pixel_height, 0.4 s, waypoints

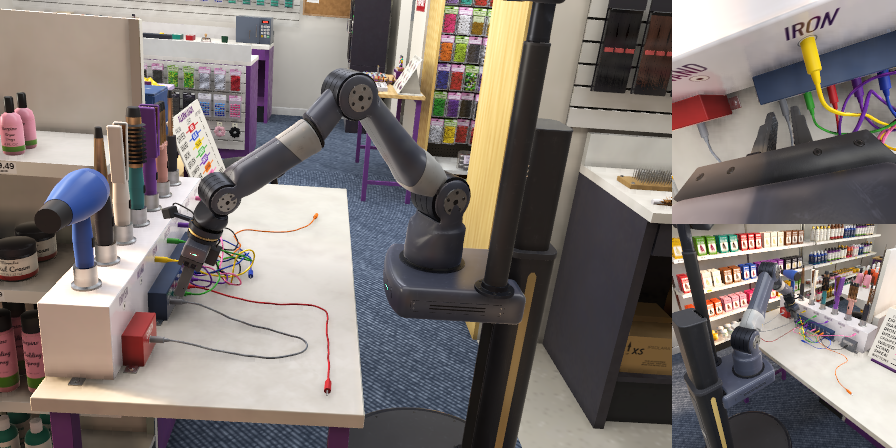R -281 593 1164, -35 94 -1, -1 1 100, 22. Base. Camera 661, 2 35 94, 100 -7 0

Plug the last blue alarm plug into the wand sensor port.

R204249145500481499500 B500500500
